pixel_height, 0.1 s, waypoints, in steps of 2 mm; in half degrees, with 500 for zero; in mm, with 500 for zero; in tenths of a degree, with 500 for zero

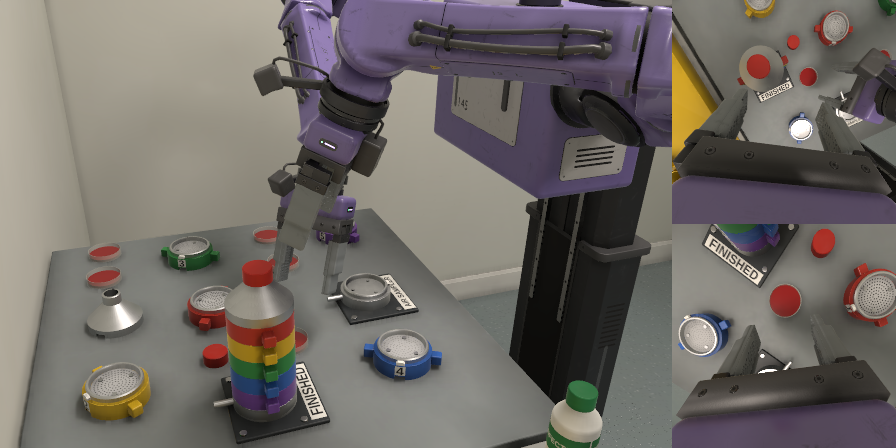R -42 444 749, -17 93 -31, -90 -2 43, 66. L -28 289 622, -33 94 10, 29 0 96, 88. Base. Camera 1331, 0 43 90, 100 0 0

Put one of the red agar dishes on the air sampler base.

R288315423497507499500 L308216521500500500500 B500500500
